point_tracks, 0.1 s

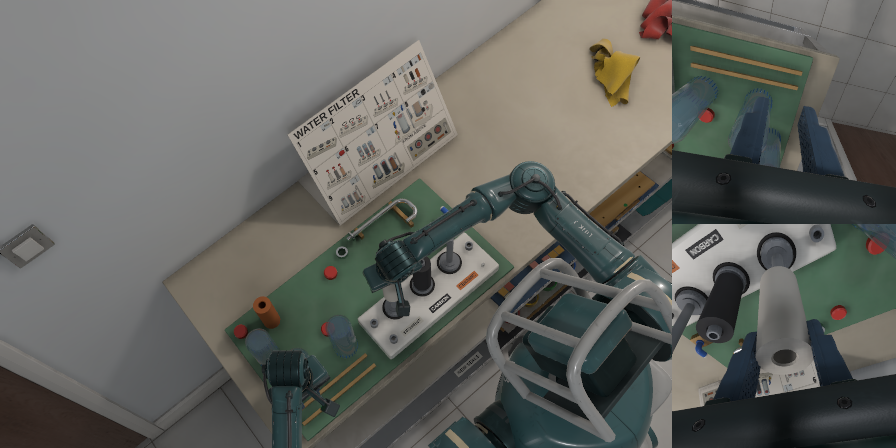R 116 114 1451, 2 22 97, -91 42 -7, 40. L -57 345 1344, 13 46 88, -78 60 -20, 28. Base. Camera 2393, -13 -46 -88
0: (392.0, 267.1, 1.334)
1: (401.3, 270.0, 1.453)
2: (376.1, 281.9, 1.449)
10: (295.3, 380.8, 1.239)
11: (296.8, 403.9, 1.340)
12: (315.6, 388.4, 1.349)
base: (0.000, 0.000, 0.000)

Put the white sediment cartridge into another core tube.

0: (392.8, 274.2, 1.370)
1: (400.0, 277.8, 1.489)
2: (379.3, 287.4, 1.485)
